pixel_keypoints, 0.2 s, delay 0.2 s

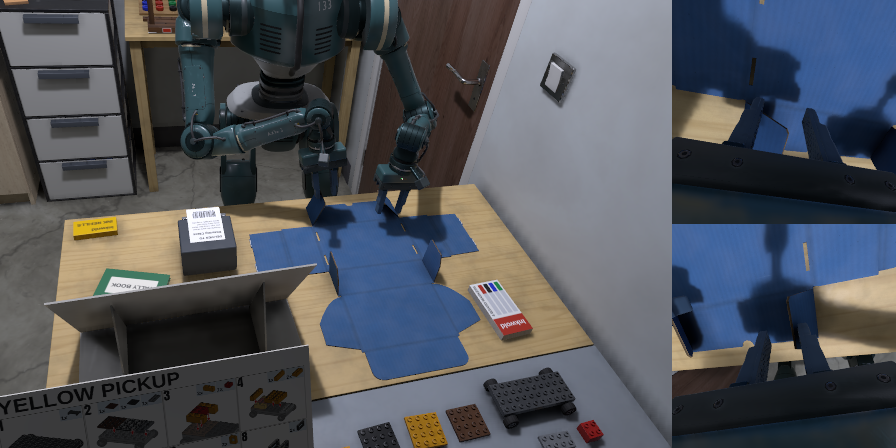R -27 -83 1380, 5 83 56, -95 21 -22, 32. L 137 -41 1405, -20 79 58, -94 2 -35, 45. Base. Camera 926, 12 -74 -66

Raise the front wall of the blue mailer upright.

R477362501489429491469432489 L576435478544498473588492484 B500500500
